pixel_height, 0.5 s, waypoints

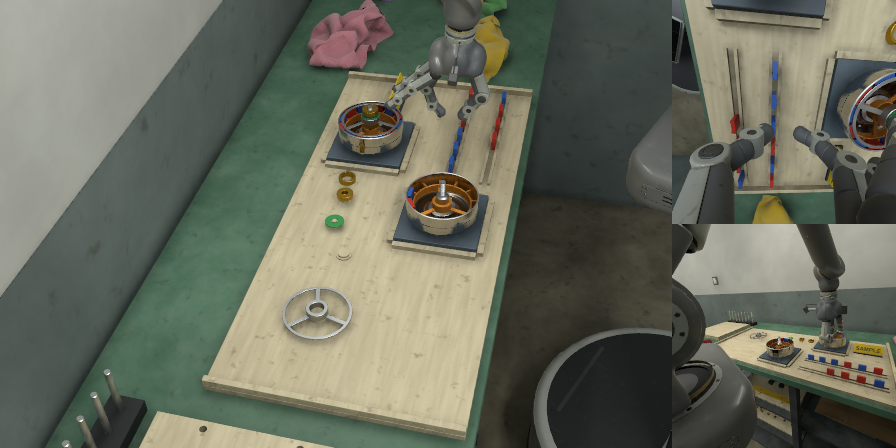R 182 1055 1507, -5 100 4, -96 -6 26, 24, tips 0 -25 176, 30 124 157, 0 22 178, -30 122 159. Camera 1174, -4 67 74, 100 6 0

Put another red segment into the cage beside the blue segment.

R463103078497501500501t500499500i500500501m500500500r500504496
